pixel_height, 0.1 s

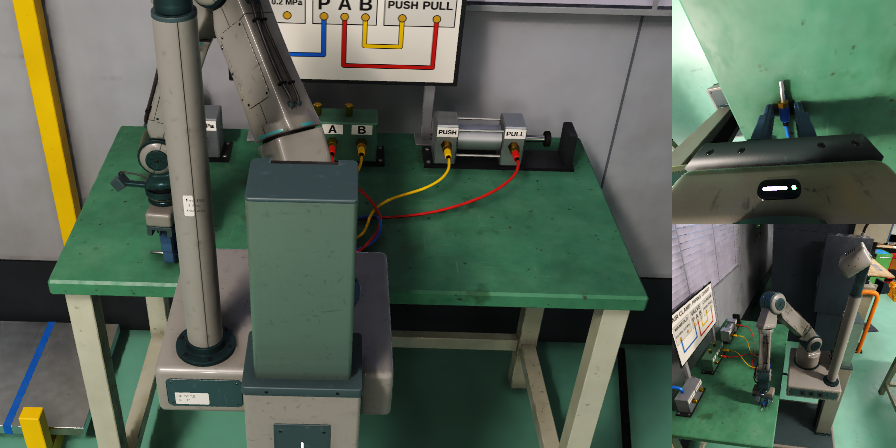R -297 991 1294, 1 100 0, 11 0 99, 29. Base. Camera 1008, 1 58 81, 100 -2 0

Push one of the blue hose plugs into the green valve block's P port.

R171250015500500500500 B500500500
